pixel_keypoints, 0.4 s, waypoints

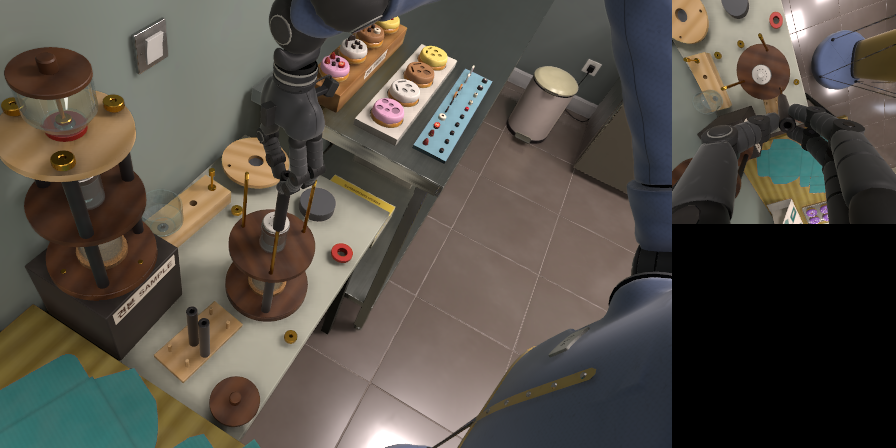R -82 -81 832, -14 65 75, 64 64 -43, 8, tips 0 -16 176, 15 15 178, -15 14 178. Camera 1816, 18 -61 -77

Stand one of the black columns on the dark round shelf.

R448405596440475583446485588t500507497i500494497m500495498
